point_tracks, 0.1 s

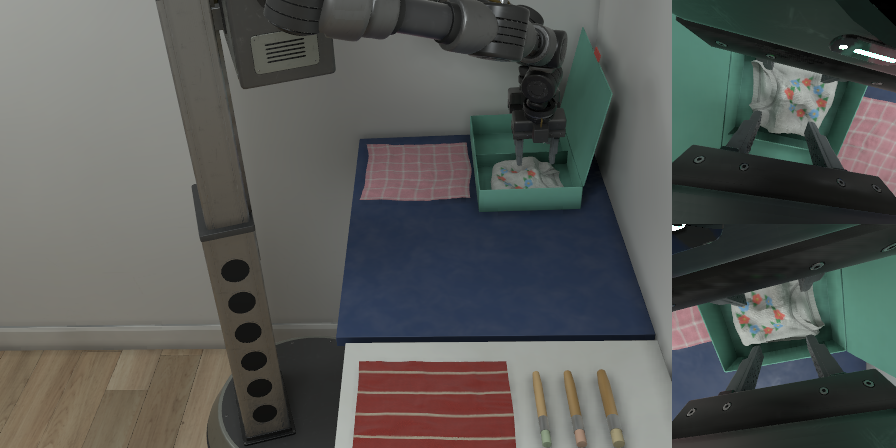R 451 -149 1843, 10 73 68, 99 -4 -10, 61. L 457 -198 1900, 8 89 46, -99 4 11, 61. Base. Camera 1093, -9 -81 -57
0: (538.2, 113.8, 1.762)
1: (516.3, 158.1, 1.847)
2: (552.8, 156.4, 1.839)
10: (532.8, 88.3, 1.845)
11: (513.7, 138.7, 1.904)
12: (549.1, 136.9, 1.895)
base: (0.000, 0.000, 0.000)

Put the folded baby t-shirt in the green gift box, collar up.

0: (538.2, 113.7, 1.761)
1: (516.3, 158.0, 1.847)
2: (552.8, 156.3, 1.838)
10: (532.6, 88.0, 1.846)
11: (513.5, 138.4, 1.904)
12: (548.9, 136.7, 1.896)
